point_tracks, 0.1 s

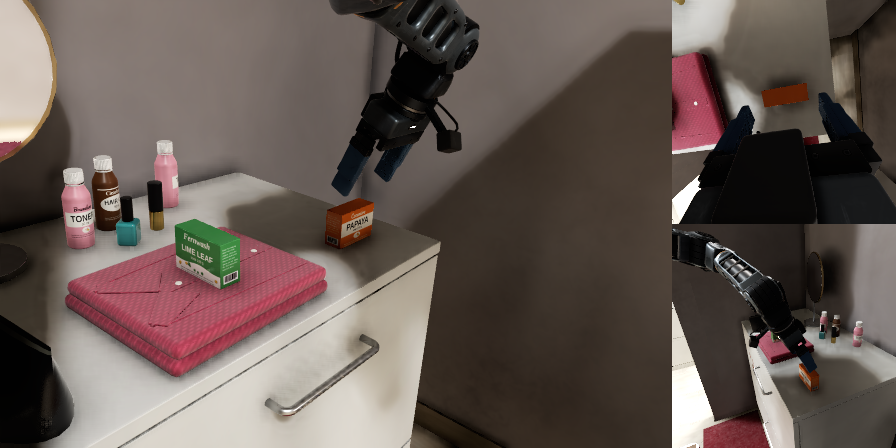R 42 -69 821, -40 71 58, 62 -25 74, 94. Camera 1139, 6 -92 -38
0: (402.4, 107.1, 0.752)
1: (339.7, 183.5, 0.779)
2: (385.7, 168.7, 0.863)

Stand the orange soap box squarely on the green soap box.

0: (402.4, 108.3, 0.752)
1: (339.9, 184.7, 0.780)
2: (385.8, 169.7, 0.864)
